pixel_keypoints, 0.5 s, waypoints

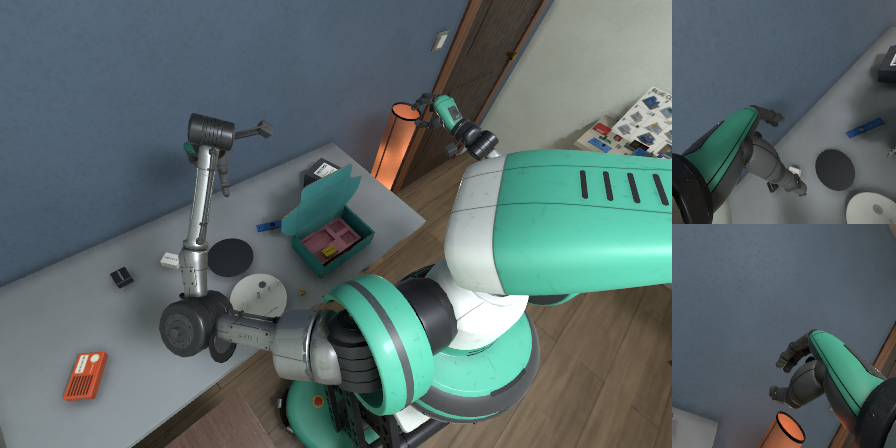R 244 -338 961, -59 -21 78, -22 -88 -41, 28, tips 14 16 124, 21 58 125, 4 59 125, -10 40 66, -21 39 60. L -274 -116 745, -15 61 78, 46 74 -49, 96, tips 15 12 123, 23 -105 124, 6 -106 125, -10 -40 70, -22 -38 62. Base. Camera 904, 15 -61 -78

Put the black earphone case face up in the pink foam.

R614327500580345502578317498t500500500m500500500r500500500l500500500 L375361500388444509378406491t501493501i499529504m497529501r500500496l501500499 B500500500
